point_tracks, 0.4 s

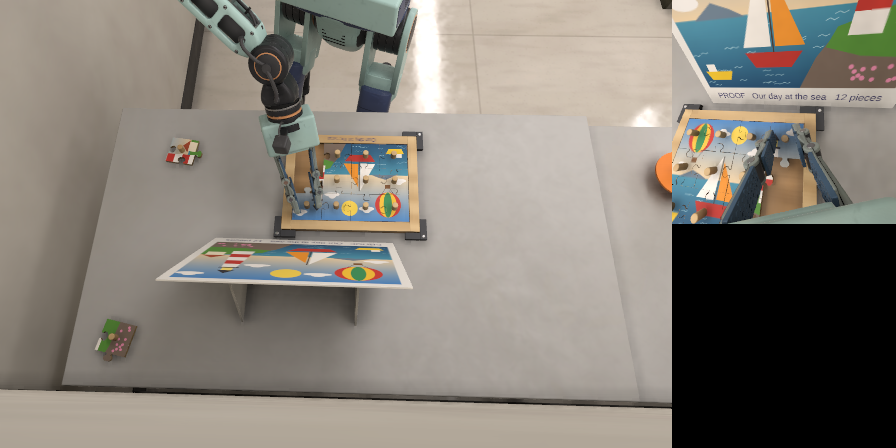R -61 -49 929, 16 79 60, -96 26 -9, 30. Base. Camera 895, -1 -35 -94
0: (291.8, 145.2, 0.858)
1: (316.8, 195.1, 0.932)
2: (292.5, 201.6, 0.927)
base: (0.000, 0.000, 0.000)

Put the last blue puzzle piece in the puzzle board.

0: (287.4, 137.5, 0.840)
1: (314.2, 188.7, 0.914)
2: (287.4, 195.9, 0.909)
